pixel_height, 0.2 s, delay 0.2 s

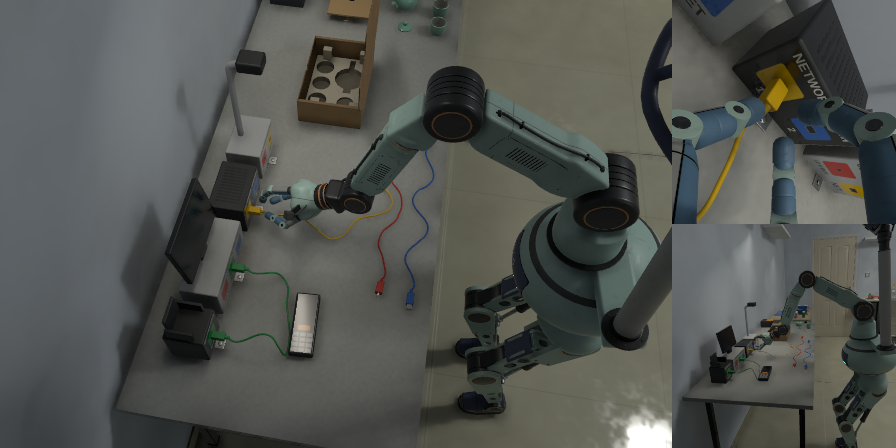R -151 1256 837, -83 51 21, -4 -44 90, 28, tips 0 -24 146, 17 10 146, -19 11 146. Base. Camera 1338, 1 85 53, 100 -1 0

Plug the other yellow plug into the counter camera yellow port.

R304184129497541494501t500502501i502501500m500501500 B500500500
